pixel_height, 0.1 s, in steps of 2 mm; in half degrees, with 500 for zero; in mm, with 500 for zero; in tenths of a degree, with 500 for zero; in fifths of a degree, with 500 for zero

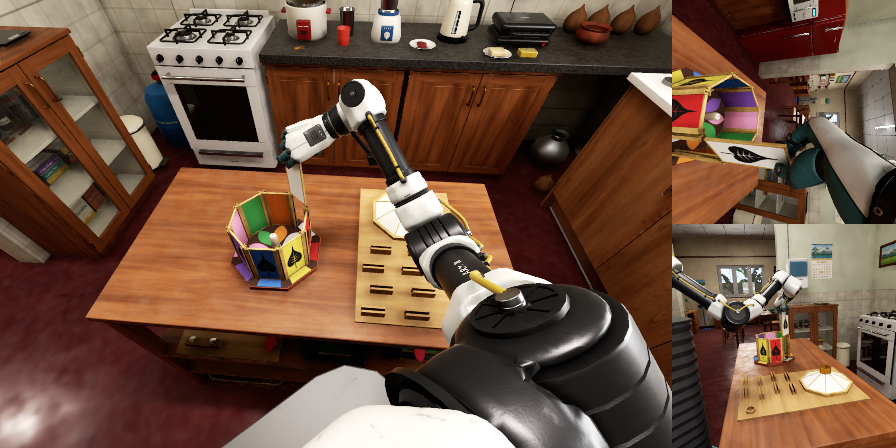R -111 452 574, -53 72 45, -70 -8 -71, 0, tips 14 37 124, 23 52 125, 6 53 125, -10 43 56, -22 41 51. Base. Head -35 50. Camera 1542, 0 77 64, 100 0 0

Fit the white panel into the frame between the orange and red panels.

R289161542500502502500t501516494i499493497m499491496r500500500l501499501 B500500500
